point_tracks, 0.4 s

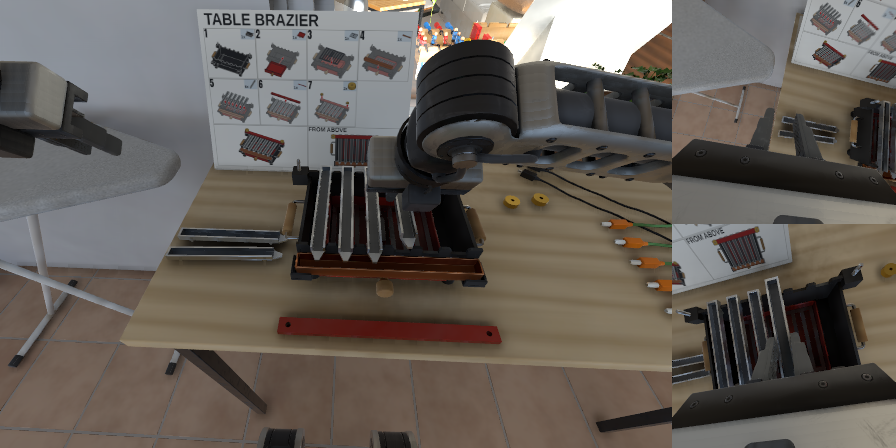R 92 -44 402, 2 18 98, 100 3 -3, 20. L -292 -97 348, 2 11 99, 100 4 -3, 28. Base. Head 1 49. Camera 408, 0 -66 -75
0: (425.4, 157.0, 0.284)
1: (386.6, 191.4, 0.403)
2: (415.0, 192.2, 0.402)
10: (-35.3, 85.3, 0.229)
11: (113.2, 143.6, 0.347)
12: (75.0, 142.4, 0.349)
base: (0.000, 0.000, 0.000)
head: (0.022, 0.853)

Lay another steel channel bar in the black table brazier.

0: (424.2, 161.8, 0.290)
1: (393.4, 194.6, 0.408)
2: (407.6, 195.1, 0.407)
10: (-35.4, 85.3, 0.229)
11: (113.2, 143.6, 0.347)
12: (74.9, 142.5, 0.349)
head: (0.020, 0.852)
